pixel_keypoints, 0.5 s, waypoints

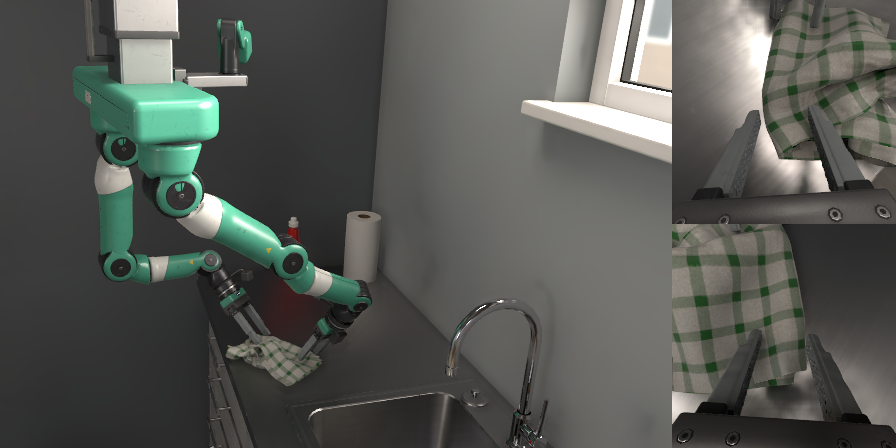R -69 335 1796, -49 67 56, 68 -10 72, 47. L -202 302 1862, 59 80 -3, -31 19 -93, 50. Base. Camera 927, 6 -94 -33

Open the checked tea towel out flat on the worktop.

R495651500463697499483686502 L399612500419672500430659500 B500500500
